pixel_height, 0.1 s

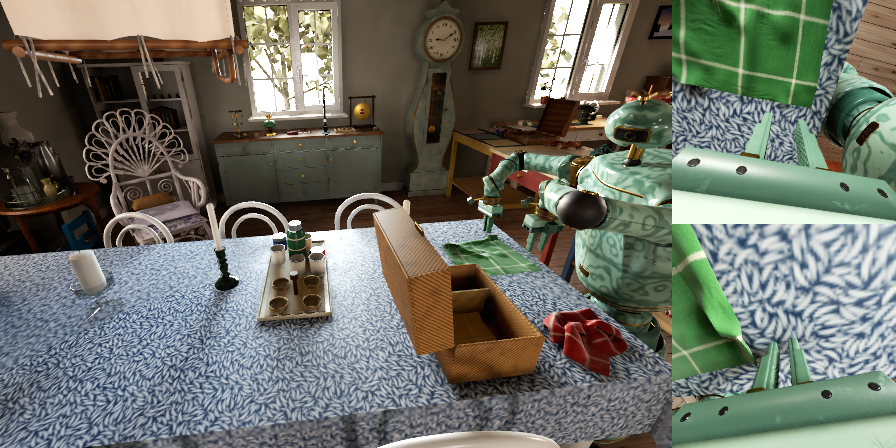R 650 662 1249, 1 99 -10, -11 10 99, 14. L 672 578 948, -1 100 6, 100 1 10, 31. Base. Camera 683, -1 44 90, 100 3 0

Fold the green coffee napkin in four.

R487224041504494501500
